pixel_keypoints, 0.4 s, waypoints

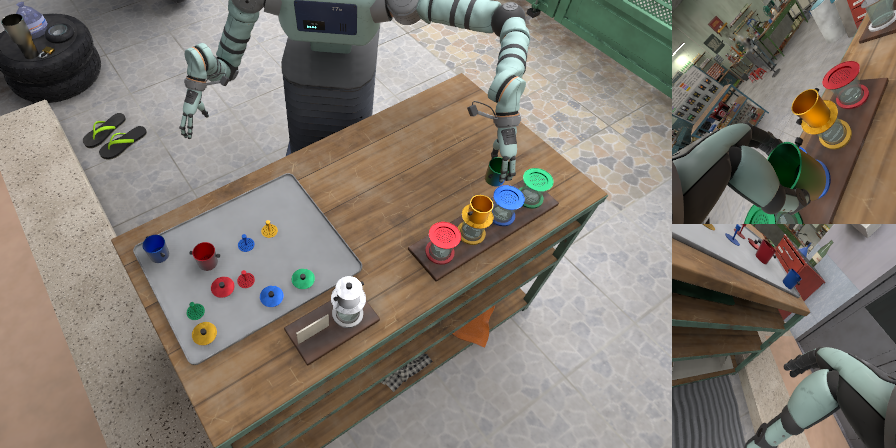R -429 -306 1629, 0 57 82, -44 74 -51, 81, tips 13 -10 103, 18 89 104, 3 90 105. L 422 -146 1368, -1 57 82, -22 -80 55, 49, tips 13 -12 104, 17 -76 107, 3 -72 105. Base. Camera 1961, 0 -57 -82

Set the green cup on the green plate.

R353307500 L715359507697396504703420509t500486498i500501500m501511498 B500500500
